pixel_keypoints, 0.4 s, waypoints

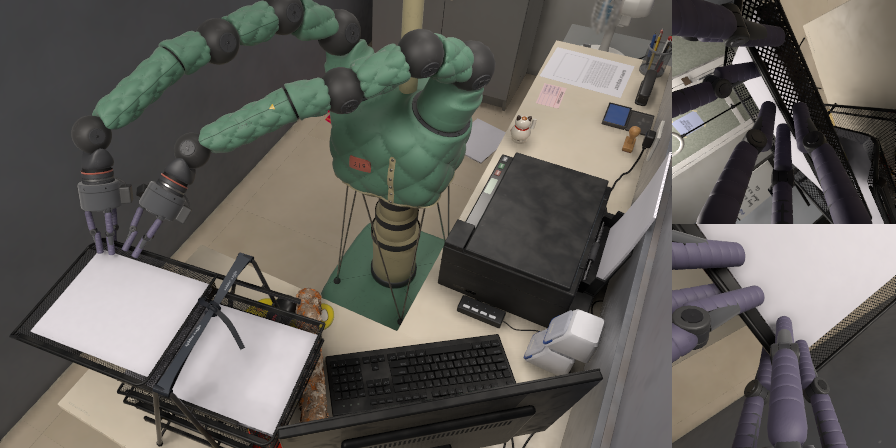R -493 50 1239, 2 96 30, -34 28 -89, 22. L -429 54 1218, -50 86 -2, 24 16 96, 19. Camera 1948, -4 -67 -75

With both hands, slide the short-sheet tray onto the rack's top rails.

R289462485300540478293546493 L353476487327550480322548494
